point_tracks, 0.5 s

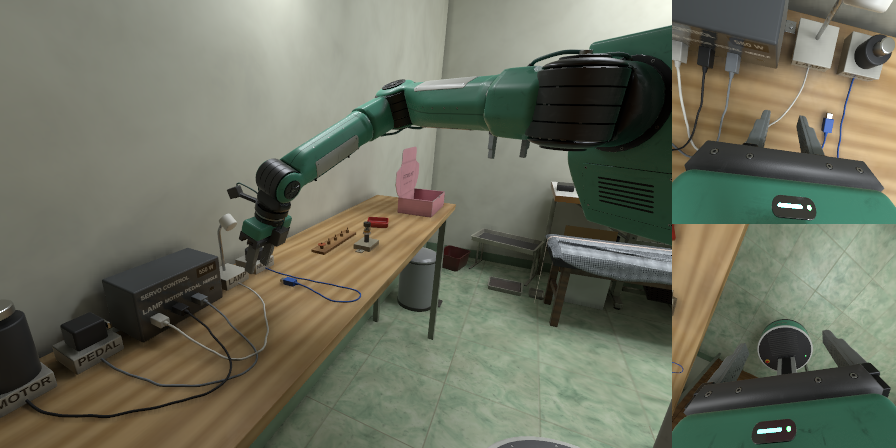R 549 -223 1057, 0 95 30, 97 -7 24, 110. L -178 89 750, -31 84 44, 47 -26 84, 40. Base. Camera 1216, 0 -95 -30
0: (512.7, 113.8, 1.021)
1: (489.1, 153.8, 1.041)
2: (523.4, 152.8, 1.073)
10: (268.4, 217.4, 0.697)
11: (265.3, 257.7, 0.775)
12: (247.6, 267.3, 0.725)
base: (0.000, 0.000, 0.000)

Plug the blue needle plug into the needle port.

0: (513.0, 113.9, 1.021)
1: (489.4, 153.8, 1.042)
2: (523.7, 152.9, 1.073)
10: (307.0, 216.1, 0.773)
11: (300.6, 253.2, 0.850)
12: (287.1, 261.8, 0.799)
